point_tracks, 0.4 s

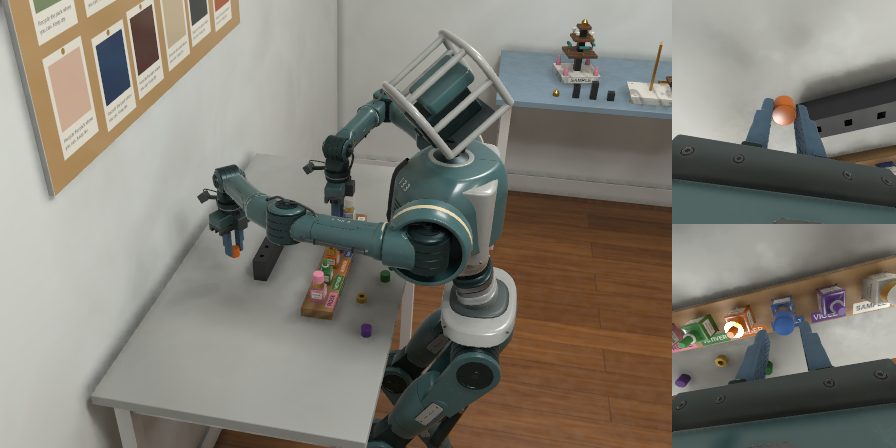R 5 -19 2030, 1 84 54, 22 -53 82, 36. L -267 64 1958, 0 85 53, 68 -39 62, 26. Base. Camera 1208, 0 -84 -54
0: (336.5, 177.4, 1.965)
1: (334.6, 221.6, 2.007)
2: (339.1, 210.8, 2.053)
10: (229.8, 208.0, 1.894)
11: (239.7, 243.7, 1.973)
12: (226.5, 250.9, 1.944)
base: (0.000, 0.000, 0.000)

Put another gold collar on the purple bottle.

0: (336.6, 177.5, 1.965)
1: (334.6, 221.6, 2.007)
2: (339.1, 210.9, 2.053)
10: (229.8, 208.1, 1.895)
11: (236.1, 245.8, 1.965)
12: (230.2, 249.0, 1.952)
base: (-0.013, -0.013, 0.000)
